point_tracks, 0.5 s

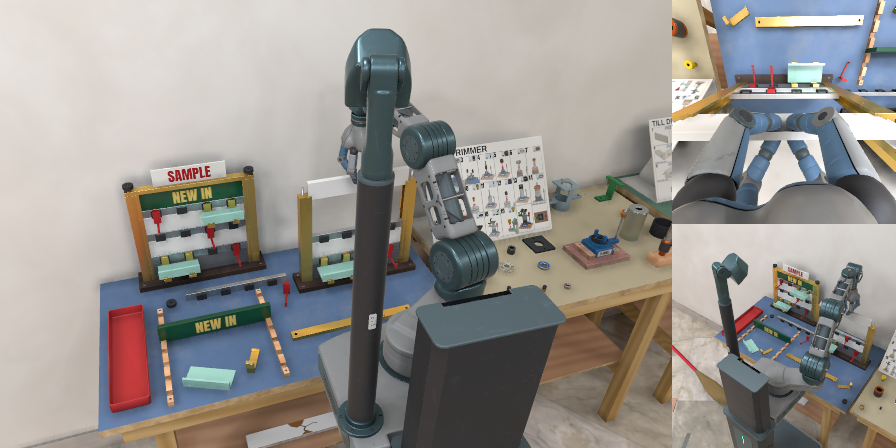R 66 -135 1559, -2 83 55, -90 -26 36, 18, tips 0 -17 157, 18 0 157, 0 19 157, -19 0 157. Base. Camera 1096, 2 -83 -55
0: (360.3, 135.5, 1.493)
1: (364.7, 176.5, 1.553)
2: (352.3, 173.4, 1.566)
3: (0.000, -0.017, 0.157)
4: (0.018, 0.000, 0.157)
5: (0.000, 0.019, 0.157)
6: (-0.019, 0.000, 0.157)
base: (0.000, 0.000, 0.000)

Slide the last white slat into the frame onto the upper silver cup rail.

0: (359.7, 152.6, 1.521)
1: (361.7, 191.7, 1.583)
2: (354.3, 189.7, 1.591)
3: (0.000, 0.007, 0.141)
4: (-0.018, 0.001, 0.131)
5: (-0.002, -0.019, 0.129)
6: (0.017, 0.001, 0.129)
